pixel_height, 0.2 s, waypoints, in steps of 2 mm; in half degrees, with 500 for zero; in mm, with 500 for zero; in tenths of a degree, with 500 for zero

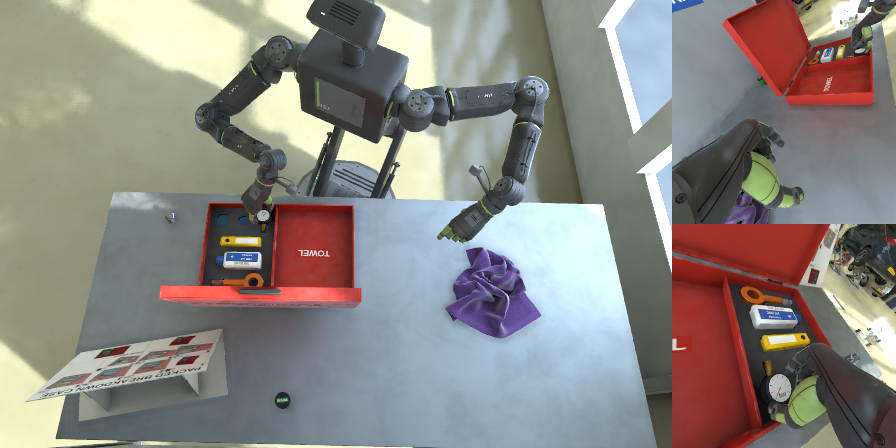R -216 1407 636, 8 100 -2, -72 4 -70, 27, tips 15 18 124, 15 75 125, 7 45 63, -10 43 56, -22 42 51. L 363 1295 544, -18 98 12, 74 5 67, 44, tips 15 -6 124, 15 -87 125, 6 -44 74, -10 -40 66, -21 -40 59. Base. Camera 2278, 2 92 40, 100 -2 0

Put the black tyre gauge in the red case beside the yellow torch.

R262215434504500500485t501520496i502480496m500500500r500499500l501499501 L448228491500500500501t500500500i500500500m500500500r500499499l500500500 B500500500
